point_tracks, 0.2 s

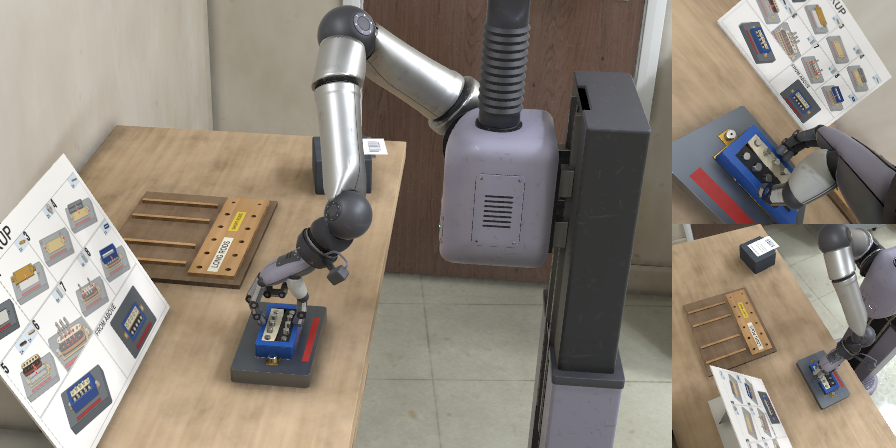R -86 141 1682, -3 89 46, -99 -8 10, 40, tips 12 12 104, 20 64 105, 5 65 104, -9 34 55. Base. Camera 1809, 1 -89 -46
0: (278.6, 246.6, 1.628)
1: (297.7, 318.8, 1.679)
2: (258.3, 315.1, 1.685)
3: (0.012, 0.012, 0.104)
4: (0.020, 0.064, 0.105)
5: (0.005, 0.065, 0.104)
6: (-0.009, 0.034, 0.055)
base: (0.000, 0.000, 0.000)

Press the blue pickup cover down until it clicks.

0: (277.2, 253.2, 1.632)
1: (298.4, 324.3, 1.684)
2: (258.9, 321.4, 1.691)
3: (0.014, 0.016, 0.105)
4: (0.021, 0.069, 0.107)
5: (0.005, 0.069, 0.107)
6: (-0.008, 0.034, 0.055)
